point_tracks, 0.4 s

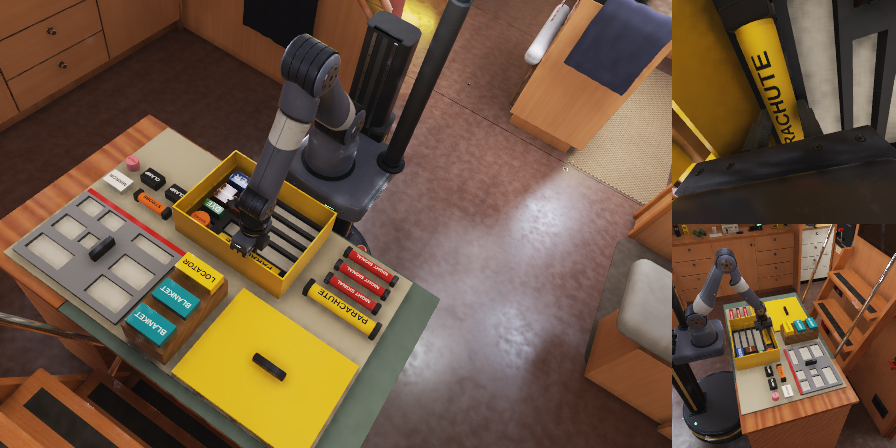R -235 84 1293, -24 61 76, 49 -60 63, 37. Base. Camera 1191, 19 -55 -81
0: (251.7, 227.7, 1.202)
1: (240.0, 261.6, 1.275)
2: (253.2, 247.9, 1.311)
base: (0.000, 0.000, 0.000)

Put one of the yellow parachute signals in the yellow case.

0: (251.7, 228.1, 1.203)
1: (238.9, 263.3, 1.273)
2: (254.3, 247.2, 1.316)
